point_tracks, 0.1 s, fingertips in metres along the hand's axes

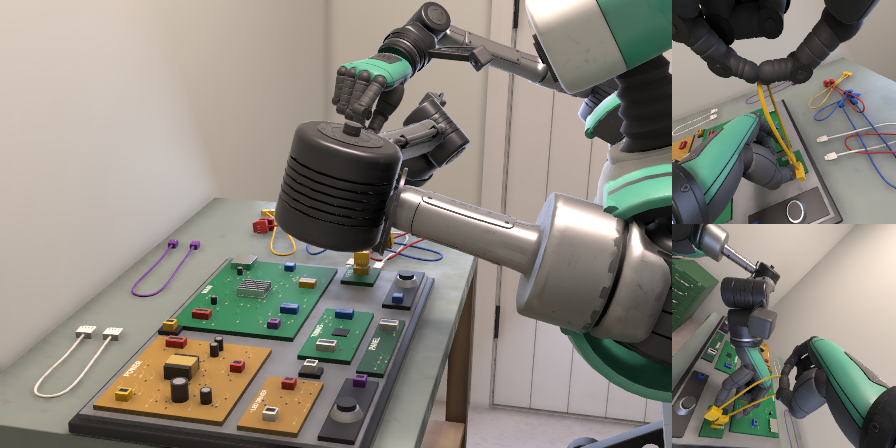R 31 -104 1267, -34 94 -5, -37 -18 -91, 0, tips 17 41 107, 19 54 108, 6 45 63, -10 43 56, -22 42 50. L 32 24 1300, 7 76 65, 97 9 -21, 16, tips 15 -25 124, 15 -68 125, 6 -43 74, -10 -40 66, -21 -39 60. Base. Camera 514, 0 -95 -32
0: (390.3, 55.3, 1.273)
1: (361.4, 144.0, 1.277)
2: (355.9, 140.0, 1.258)
3 thumb: (0.017, 0.041, 0.107)
4 index: (0.019, 0.054, 0.108)
5 middle: (0.006, 0.045, 0.063)
6 ring: (-0.010, 0.043, 0.056)
7 little: (-0.022, 0.042, 0.050)
10: (353.8, 168.9, 1.223)
11: (372.6, 242.3, 1.296)
12: (346.2, 239.9, 1.304)
13 thumb: (0.015, -0.025, 0.124)
14 index: (0.015, -0.068, 0.125)
15 middle: (0.006, -0.043, 0.074)
16 ring: (-0.010, -0.040, 0.066)
17 little: (-0.021, -0.039, 0.060)
base: (0.000, 0.000, 0.000)

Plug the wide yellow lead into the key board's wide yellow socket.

0: (390.1, 55.4, 1.273)
1: (361.2, 144.1, 1.277)
2: (355.8, 140.1, 1.258)
3 thumb: (0.019, 0.050, 0.102)
4 index: (0.021, 0.047, 0.104)
6 ring: (-0.010, 0.044, 0.056)
7 little: (-0.021, 0.041, 0.051)
10: (353.5, 169.0, 1.224)
11: (370.7, 242.2, 1.298)
12: (347.5, 240.1, 1.305)
13 thumb: (0.015, -0.030, 0.124)
14 index: (0.015, -0.064, 0.125)
15 middle: (0.006, -0.044, 0.074)
